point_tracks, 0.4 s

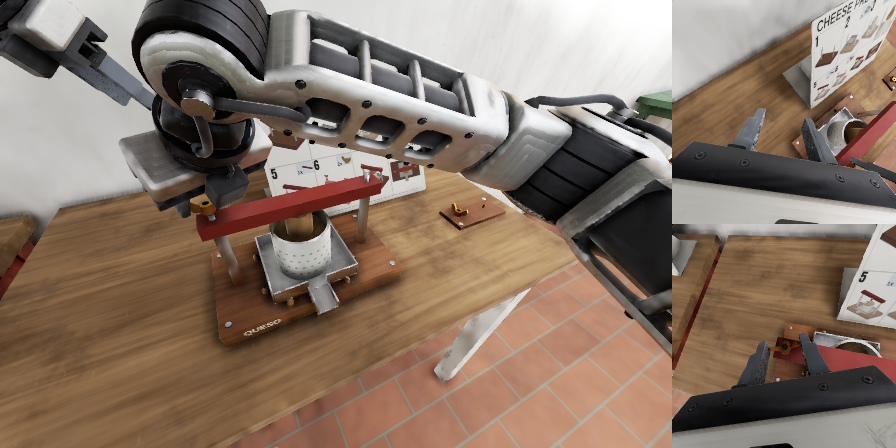R -167 -33 313, -46 31 83, 67 -48 56, 42. L -292 -182 356, 24 27 93, 91 27 -32, 52. Base. Head 6 41. Camera 392, 0 -75 -66
0: (205.7, 141.0, 0.213)
1: (177.2, 207.9, 0.295)
2: (225.3, 186.8, 0.330)
10: (9.3, 5.0, 0.245)
11: (148.7, 98.8, 0.345)
12: (116.0, 93.3, 0.368)
base: (0.000, 0.000, 0.000)
head: (0.101, 0.716)

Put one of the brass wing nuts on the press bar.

0: (207.9, 147.3, 0.217)
1: (183.3, 209.8, 0.302)
2: (223.2, 191.9, 0.331)
